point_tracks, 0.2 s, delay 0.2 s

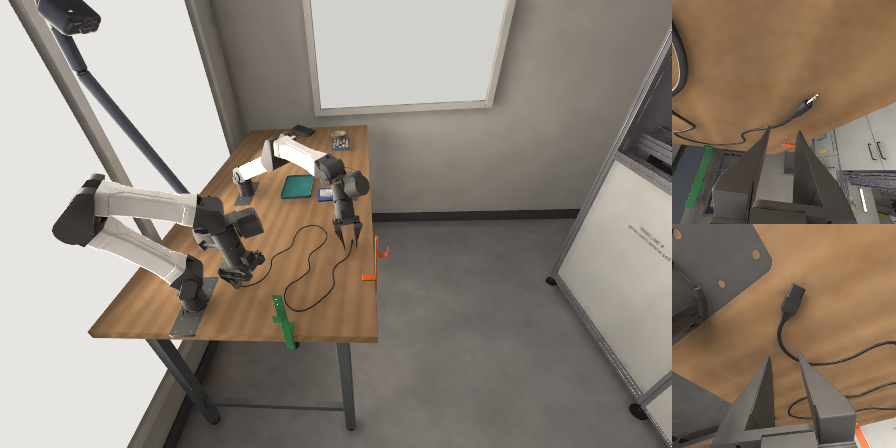R -277 165 879, 24 80 54, 36 -60 72, 34. L 46 70 972, 17 99 -1, 99 -17 0, 34. Camera 1459, -7 -80 -59
0: (219.9, 248.9, 0.814)
1: (232.9, 287.5, 0.859)
2: (244.1, 273.7, 0.899)
10: (343.0, 207.8, 0.973)
11: (357.7, 243.6, 0.972)
12: (341.0, 246.4, 0.972)

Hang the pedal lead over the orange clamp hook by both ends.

0: (221.4, 251.9, 0.820)
1: (234.1, 290.2, 0.866)
2: (245.2, 276.4, 0.905)
10: (343.4, 210.6, 0.975)
11: (358.1, 246.3, 0.973)
12: (341.4, 249.2, 0.973)
